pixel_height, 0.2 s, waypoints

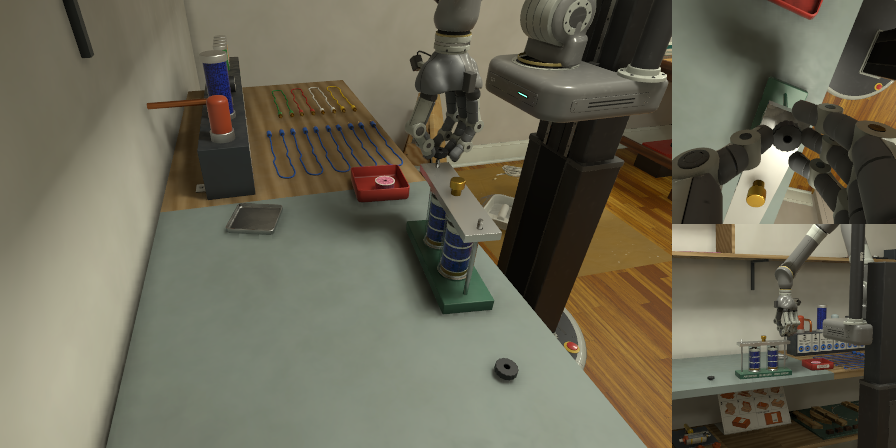R 193 340 766, 0 100 0, 90 0 43, 26, tips 0 -22 175, 30 16 176, 0 27 178, -30 17 176. Base. Camera 548, -1 56 83, 100 1 0

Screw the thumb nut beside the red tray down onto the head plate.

R437148201500500500485t500507497i500501500m500487496r500500500 B500500500
